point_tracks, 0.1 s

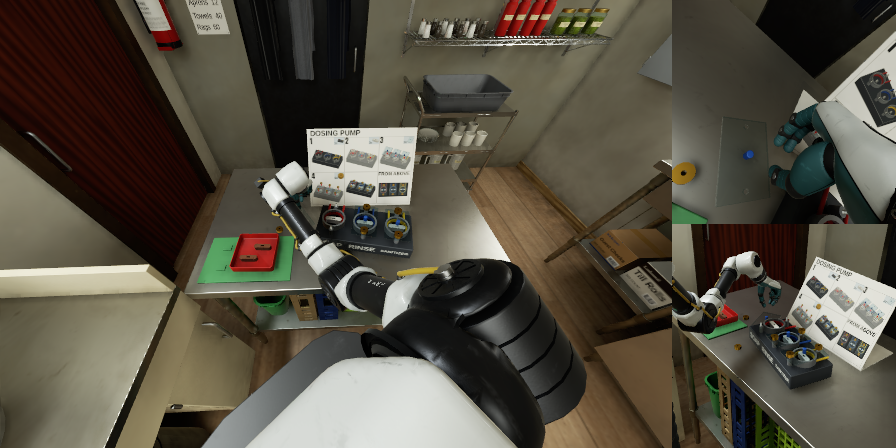R -137 -79 828, 1 64 76, -8 -76 64, 23, tips 15 28 124, 24 66 125, 6 66 125, -10 41 65, -22 40 58. Base. Head -40 50. Camera 682, 0 -64 -77
0: (293.1, 175.4, 0.736)
1: (297.8, 205.8, 0.814)
2: (298.2, 197.6, 0.842)
3: (0.015, 0.028, 0.124)
4: (0.024, 0.066, 0.125)
5: (0.006, 0.066, 0.125)
6: (-0.010, 0.041, 0.065)
7: (-0.022, 0.040, 0.058)
base: (0.000, 0.000, 0.000)
head: (-0.698, 0.872)

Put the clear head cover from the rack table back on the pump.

0: (290.4, 179.9, 0.759)
1: (295.3, 208.9, 0.837)
2: (295.1, 200.8, 0.865)
6: (-0.010, 0.040, 0.066)
7: (-0.021, 0.040, 0.058)
